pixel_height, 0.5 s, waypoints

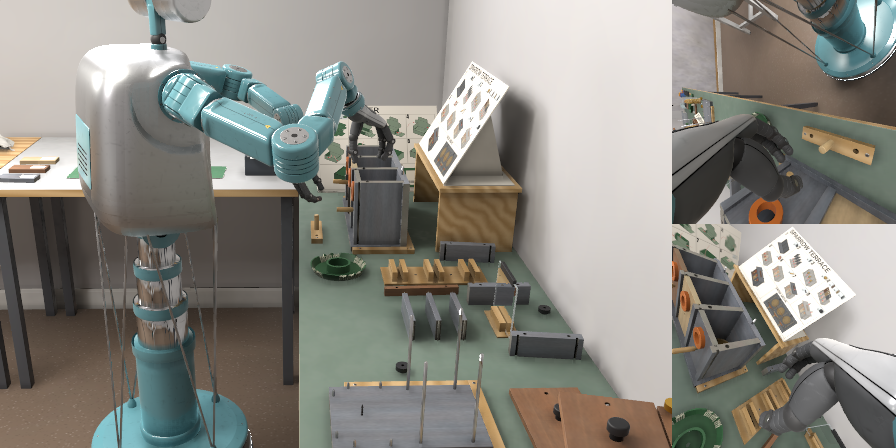R 88 484 1717, 0 100 0, 88 0 47, 60, tips 15 9 124, 24 84 126, 7 84 125. L -41 653 1933, 61 76 22, 23 -44 87, 30, tips 15 -24 124, 24 -70 125, 6 -70 125. Base. Camera 788, 1 36 93, 100 -2 0

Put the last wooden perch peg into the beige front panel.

R368155304500500500499t500500500 L316192128467467544501t500500500i500500500m500500500 B500500500
